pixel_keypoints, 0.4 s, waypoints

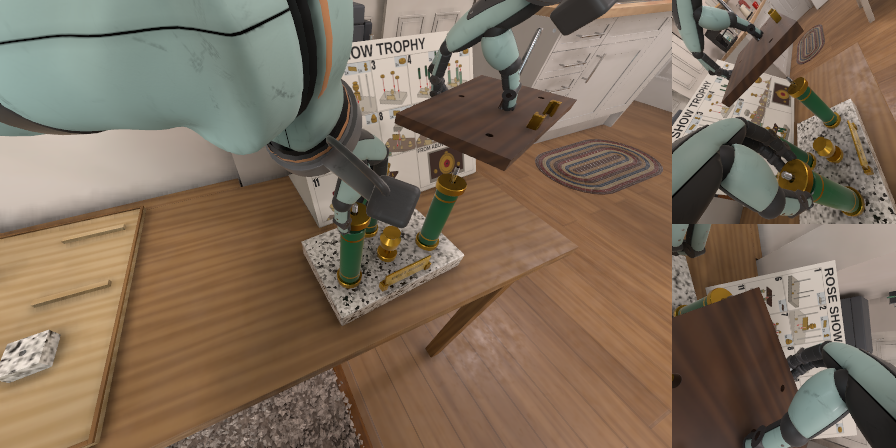R 168 -157 305, 41 47 78, -67 -43 61, 72, tips 14 -2 104, 20 83 105, 5 82 106. L 23 -15 277, 0 66 76, -54 63 -55, 30, tips 13 -14 105, 20 -56 105, 4 -57 105. Base. Head 0 21. Camera 369, 0 -68 -74

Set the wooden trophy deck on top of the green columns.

R637133498669313513605303485t499515501i499492501m500494500 L529332538511501543526473510t499490498i499504499m501505498 B500500500
